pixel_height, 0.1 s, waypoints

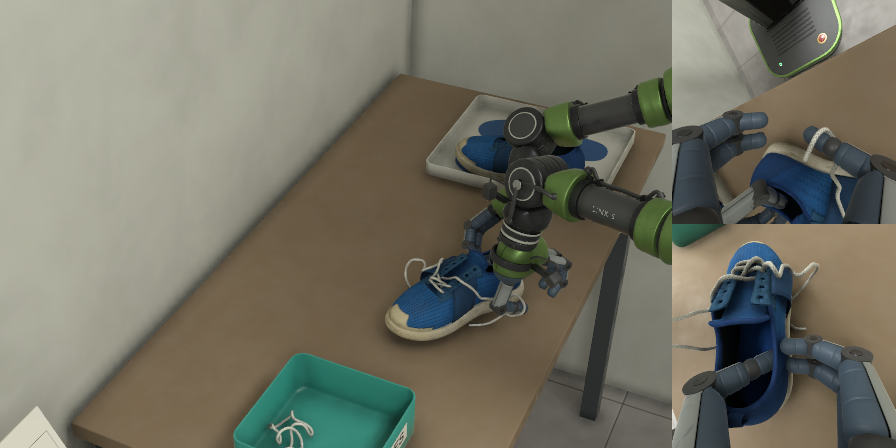R 224 1159 1479, -57 75 -33, -49 1 87, 1, tips 0 -11 128, 12 5 130, -12 8 131. L 308 1146 1363, 35 92 19, -79 40 -47, 35, tips 0 28 129, 12 -24 131, -12 -24 130. Base. Camera 1213, -1 59 81, 100 1 0

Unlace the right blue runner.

R477264048500499501499t500515491i500490494m500486491 L537293078500500500499t500498500i500499500m500499500 B500500500
